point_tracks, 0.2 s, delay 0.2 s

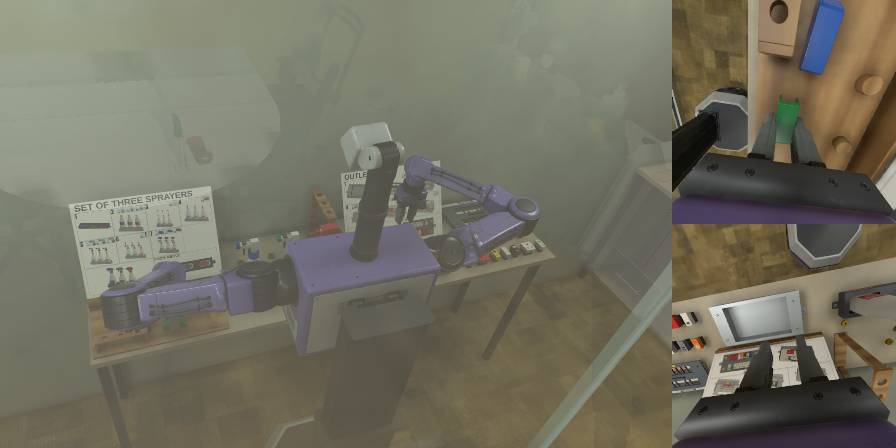R 230 -19 1735, -12 75 65, -92 16 -36, 34. L -500 301 1598, -12 75 65, -32 -65 69, 24. Base. Camera 1361, 12 -75 -65
0: (411.2, 189.2, 1.657)
1: (410.3, 216.2, 1.745)
2: (396.3, 218.7, 1.726)
10: (170.3, 294.8, 1.520)
11: (172.8, 314.9, 1.613)
12: (174.2, 325.9, 1.583)
base: (0.000, 0.000, 0.000)

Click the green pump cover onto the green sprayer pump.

0: (411.5, 189.3, 1.657)
1: (410.5, 216.2, 1.745)
2: (396.5, 218.7, 1.726)
10: (185.9, 270.1, 1.479)
11: (188.0, 293.9, 1.567)
12: (188.8, 299.0, 1.553)
